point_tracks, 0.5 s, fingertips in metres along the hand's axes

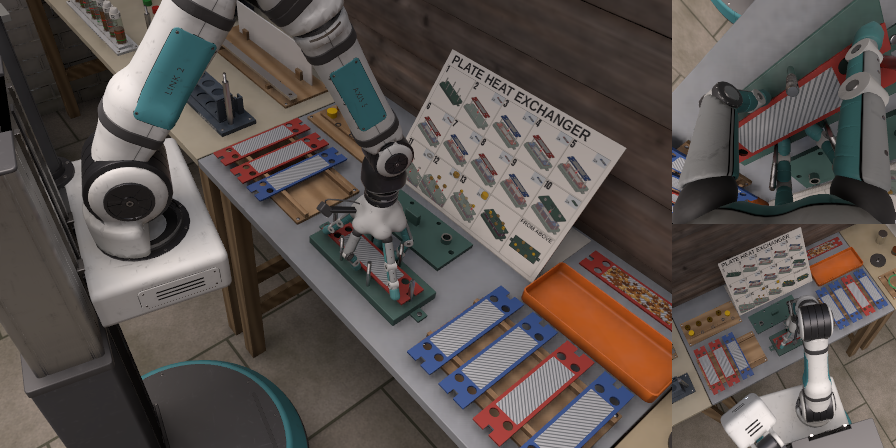R 71 61 1134, -5 72 69, 79 -39 47, 59, tips 0 -38 146, 102 -33 138, 21 31 146, -22 31 146, -102 -33 138. Base. Camera 886, 2 -70 -71
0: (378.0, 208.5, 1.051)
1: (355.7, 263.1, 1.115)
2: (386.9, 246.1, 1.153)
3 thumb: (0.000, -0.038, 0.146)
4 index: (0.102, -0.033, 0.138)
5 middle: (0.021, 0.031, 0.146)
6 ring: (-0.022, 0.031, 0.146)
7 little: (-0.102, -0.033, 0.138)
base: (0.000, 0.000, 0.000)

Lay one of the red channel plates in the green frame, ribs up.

0: (377.9, 209.7, 1.053)
1: (354.9, 264.5, 1.116)
2: (387.7, 246.6, 1.156)
3 thumb: (0.000, -0.040, 0.147)
4 index: (0.103, -0.033, 0.138)
5 middle: (0.022, 0.032, 0.146)
6 ring: (-0.023, 0.033, 0.146)
7 little: (-0.103, -0.034, 0.138)
